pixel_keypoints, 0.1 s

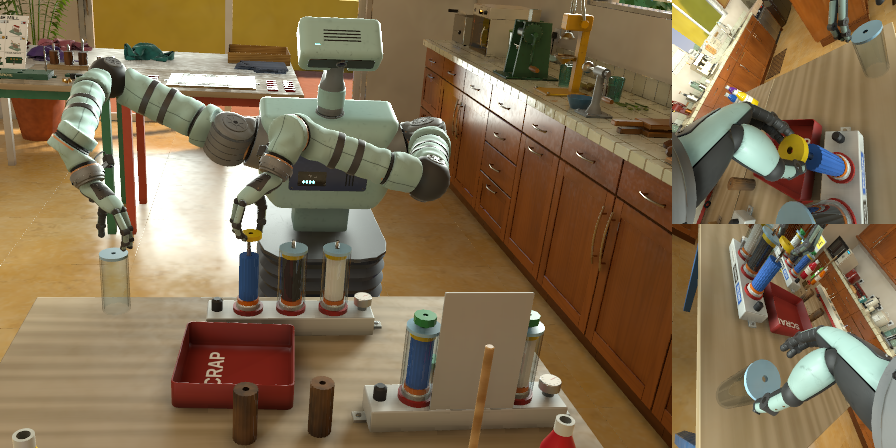R -438 28 1381, -5 93 37, 77 27 -58, 70, tips 13 -2 105, 20 81 105, 6 81 105. L -164 14 1329, -6 93 36, 63 -25 74, 32, tips 12 -15 105, 20 -59 106, 5 -60 105. Base. Camera 1518, 7 -93 -37

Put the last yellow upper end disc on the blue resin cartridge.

R274440503265516501290535504t500501500i500499500m500499500 L414420500420506496406514504t502482496i498511497m500507498 B500500500
